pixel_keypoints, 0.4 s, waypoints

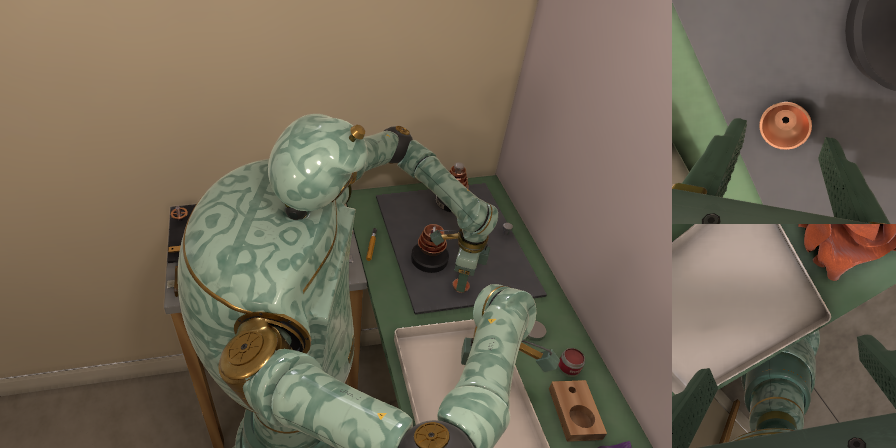R 252 283 1011, 0 72 69, -19 68 -71, 110. L 323 135 1461, 0 72 69, 35 -65 68, 58. Base. Camera 1168, 0 -72 -69

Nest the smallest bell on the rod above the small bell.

R655681500 L630540514 B500500500
